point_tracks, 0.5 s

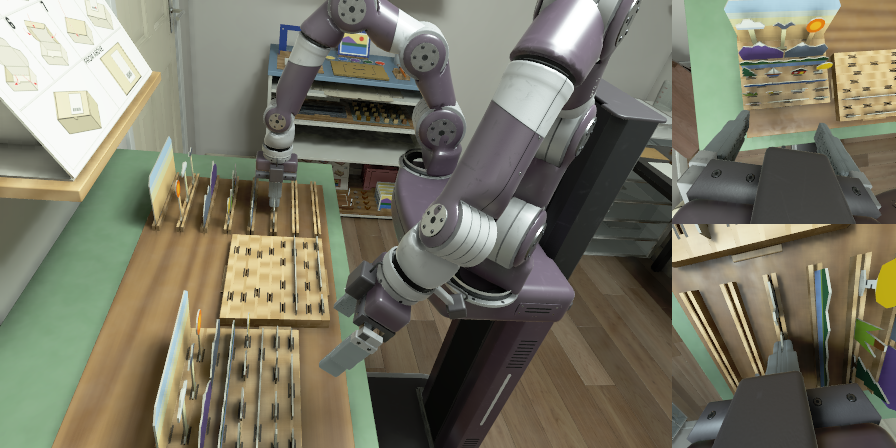R -153 -59 1128, -13 80 58, -99 -5 -15, 1. L 6 148 610, -56 63 55, 17 -55 81, 94. Base. Camera 675, 13 -81 -58
0: (276.2, 156.2, 1.059)
1: (277.9, 199.4, 1.130)
2: (269.3, 198.9, 1.127)
10: (395.4, 283.4, 0.545)
11: (345.7, 303.1, 0.657)
12: (331.5, 367.2, 0.564)
base: (0.000, 0.000, 0.000)

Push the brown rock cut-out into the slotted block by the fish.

0: (285.6, 139.1, 0.995)
1: (286.5, 186.1, 1.066)
2: (277.9, 185.5, 1.063)
10: (396.0, 283.3, 0.545)
11: (346.0, 303.1, 0.657)
12: (331.9, 367.1, 0.564)
